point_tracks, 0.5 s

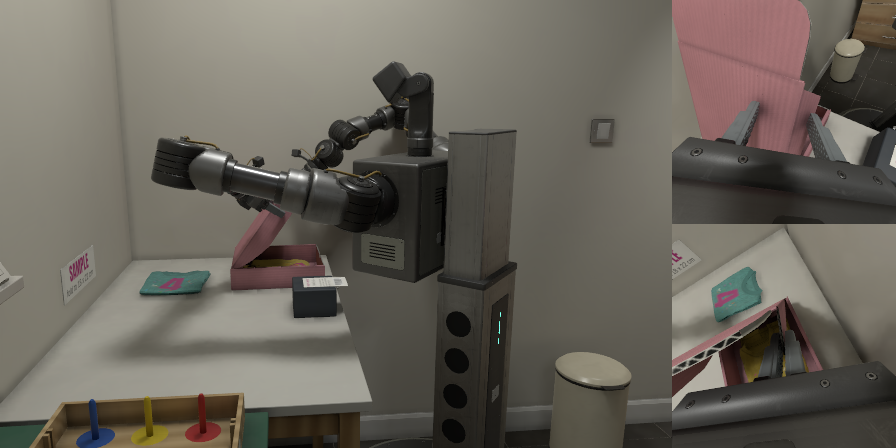R -167 -81 1847, -70 70 12, 9 -8 99, 6. L -178 -50 1638, 59 38 71, 50 52 -69, 63. Base. Camera 534, 0 -98 -21
0: (309.5, 172.1, 1.832)
1: (283.3, 198.4, 1.834)
2: (284.8, 198.1, 1.859)
10: (245.0, 188.4, 1.552)
11: (280.1, 213.3, 1.609)
12: (268.0, 198.9, 1.667)
base: (0.000, 0.000, 0.000)

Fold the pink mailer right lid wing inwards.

0: (306.5, 172.3, 1.838)
1: (280.2, 198.3, 1.839)
2: (281.7, 198.0, 1.866)
10: (241.9, 188.1, 1.560)
11: (276.9, 212.8, 1.618)
12: (264.9, 198.6, 1.675)
base: (-0.010, 0.000, 0.000)
